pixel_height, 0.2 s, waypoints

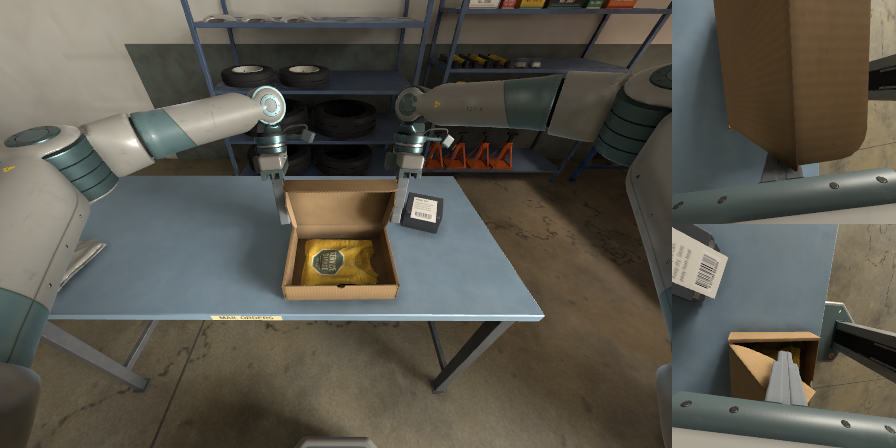R 151 410 475, -7 96 -29, -7 -29 -95, 0. L -130 410 471, 7 96 -29, 10 -29 -95, 0. Base. Head 0 42. Camera 581, 0 67 74, 100 0 0

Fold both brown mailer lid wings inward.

R393217165507500500500 L285218166507501500500 B500500500
